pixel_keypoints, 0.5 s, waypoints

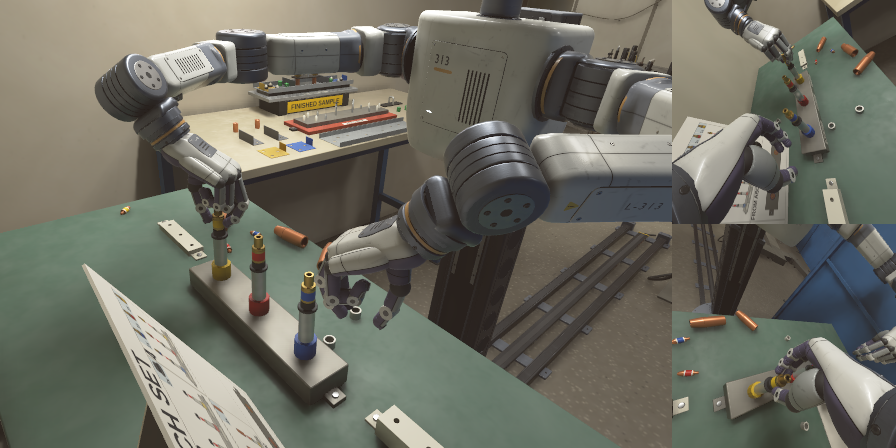R -189 -13 725, -7 88 48, 100 8 0, 18, tips 15 30 125, 24 63 126, 7 63 126, -10 40 66, -22 39 60. L 30 98 514, -7 88 48, 88 28 -39, 29, tips 15 -25 124, 24 -69 125, 6 -69 125, -10 -41 66, -21 -39 60. Base. Camera 502, 7 -88 -48

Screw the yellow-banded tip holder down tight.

R377378500375484502387487498t502514497i498489498m499491498r500500497l501500497 L537488501547640499504615502t500501500i500500500m500500500r500500500l499500500 B500500500
